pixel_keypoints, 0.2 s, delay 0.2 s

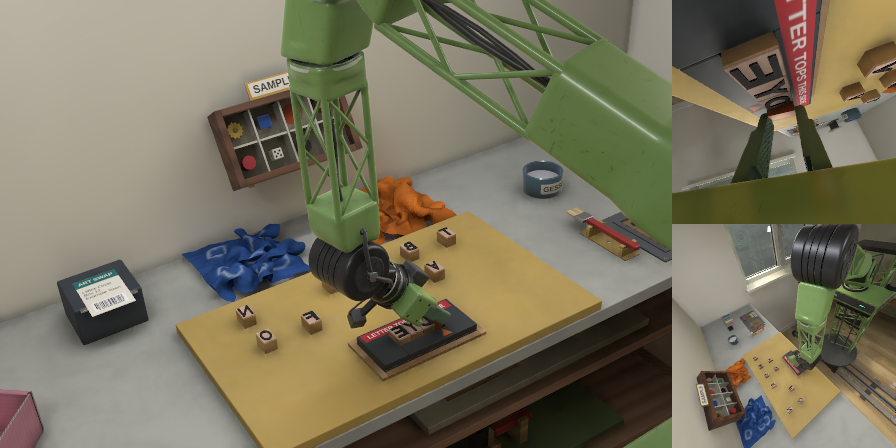R 166 142 1415, 61 36 71, -50 -51 70, 29. Base. Camera 934, -7 -85 -52

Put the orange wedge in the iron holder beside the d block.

R557597506609644503593623502 B500500500
